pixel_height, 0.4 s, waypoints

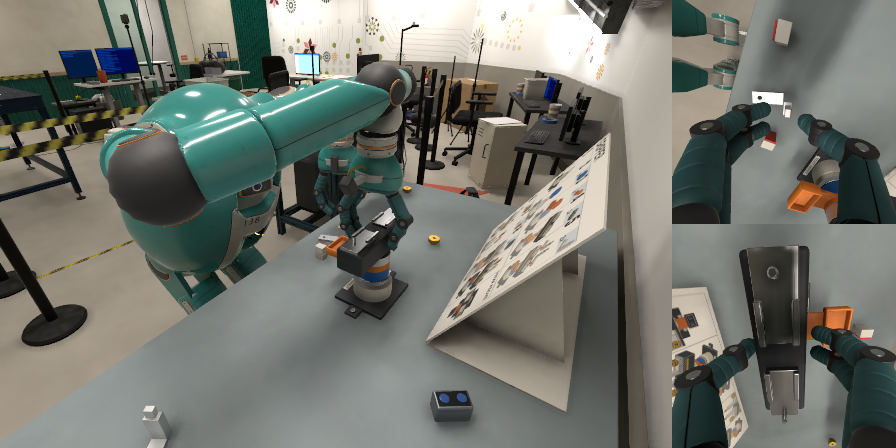R 59 304 490, 1 100 0, -81 1 59, 56, tips 0 -37 146, 12 36 146, -12 36 146. L 2 344 675, 0 100 0, 97 0 -26, 28, tips 0 23 145, 12 -21 146, -12 -22 147. Base. Camera 433, -1 50 87, 100 2 0

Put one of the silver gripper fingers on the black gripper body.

R372234129500500500501t500500500i500500500m500500500 L340222051500501500492t500496500i500504500m500506500
